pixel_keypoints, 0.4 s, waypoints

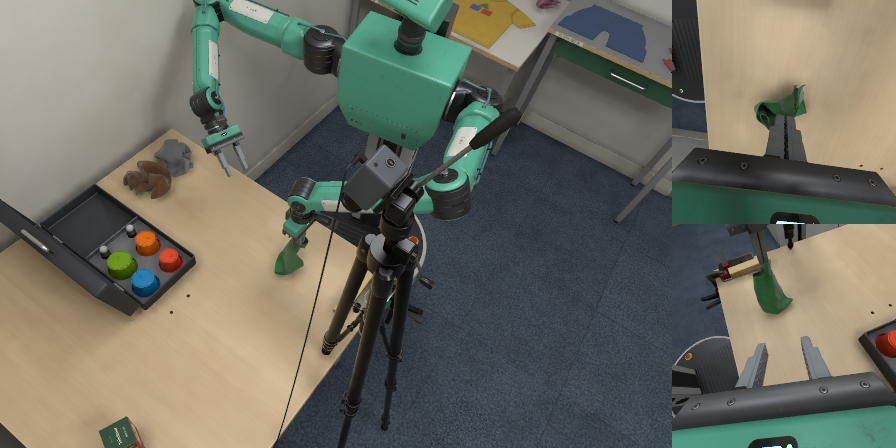R -297 -164 1544, 39 89 22, -76 45 -48, 43. L -106 45 1503, -11 57 82, -57 64 -52, 2. Base. Camera 1418, 11 -58 -81

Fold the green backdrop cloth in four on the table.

R387364501413413492394425493 L468466463465506467467502464 B500500500
